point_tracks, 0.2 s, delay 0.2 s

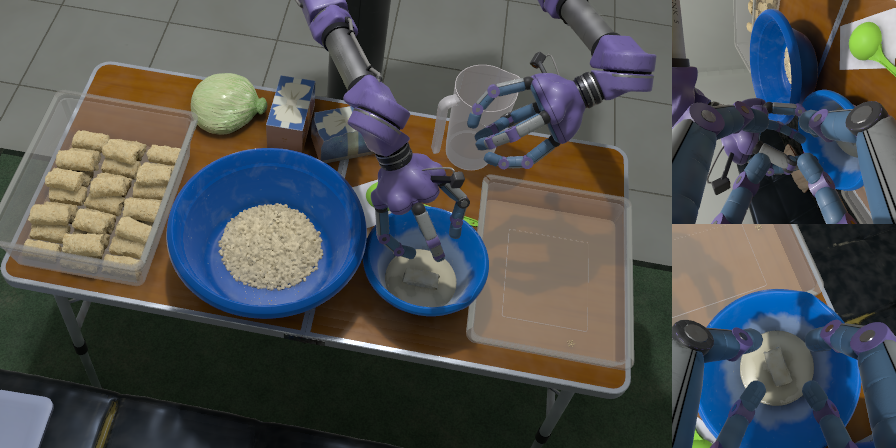R 173 29 1523, 38 76 52, -91 41 8, 66, tips 0 -43 179, 42 0 179, 0 43 179, -43 0 179. L 269 -154 1512, -88 41 25, 13 -29 95, 50, tips 0 35 179, 35 0 178, 0 -35 178, -35 0 178. Camera 1440, 4 -55 -83
0: (408.0, 187.4, 1.461)
1: (452.1, 229.5, 1.520)
2: (408.6, 248.7, 1.526)
3: (0.000, -0.043, 0.179)
4: (0.042, 0.000, 0.179)
5: (0.000, 0.043, 0.179)
6: (-0.043, 0.000, 0.179)
10: (546.5, 108.4, 1.482)
11: (483.4, 134.2, 1.545)
12: (484.7, 141.6, 1.479)
13: (0.000, 0.035, 0.179)
14: (0.035, 0.000, 0.178)
15: (0.000, -0.035, 0.178)
16: (-0.035, 0.000, 0.178)

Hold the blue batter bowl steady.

0: (412.8, 189.7, 1.463)
1: (457.5, 229.6, 1.524)
2: (414.0, 248.6, 1.535)
4: (0.043, 0.000, 0.179)
10: (546.6, 108.3, 1.482)
11: (483.4, 134.1, 1.545)
12: (484.8, 141.5, 1.478)
14: (0.035, 0.000, 0.179)
15: (0.000, -0.035, 0.179)
16: (-0.035, 0.000, 0.179)
